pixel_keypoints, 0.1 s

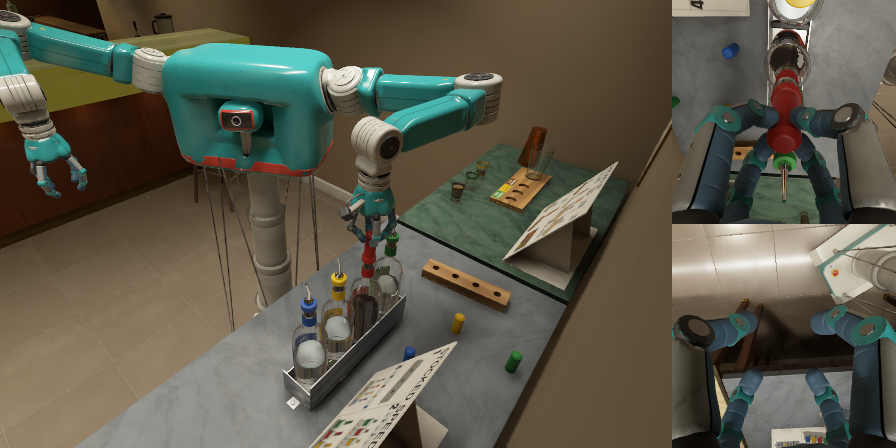R -641 -91 882, -1 81 59, 100 2 -2, 56, tips 0 -35 123, 34 0 123, 0 35 123, -35 0 123. L 73 28 771, 1 81 59, -99 8 -9, 18, tips 0 15 122, 15 0 121, 0 -16 122, -17 0 122. Base. Camera 814, 2 -81 -59

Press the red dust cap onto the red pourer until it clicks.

R208370500214441500248442500t500500500i500500500m500500500r500500500 L537451510528525510539523508t500478486i472500480m500532477r531500477 B500500500
